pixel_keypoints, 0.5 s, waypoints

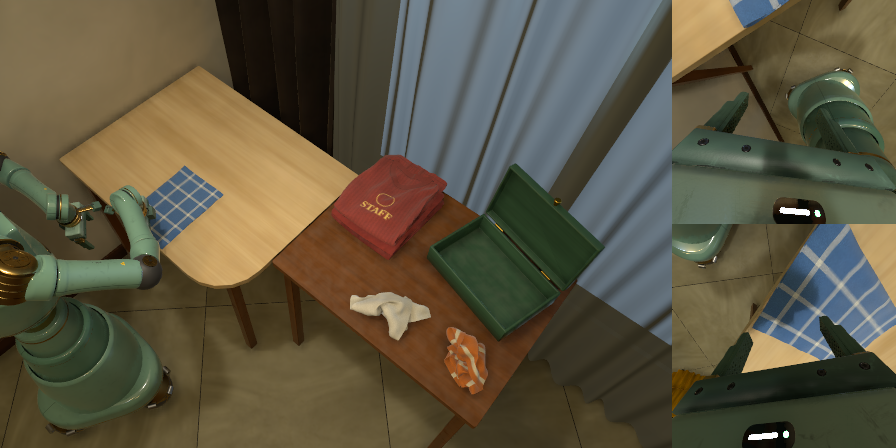R -618 5 1803, 3 36 93, -20 -91 36, 94. L -817 28 1791, 3 37 93, 19 91 -37, 94. Base. Camera 1615, 2 -54 -84

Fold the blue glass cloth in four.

R301493489315530495321486488 L236483505253523510261478502 B500500500
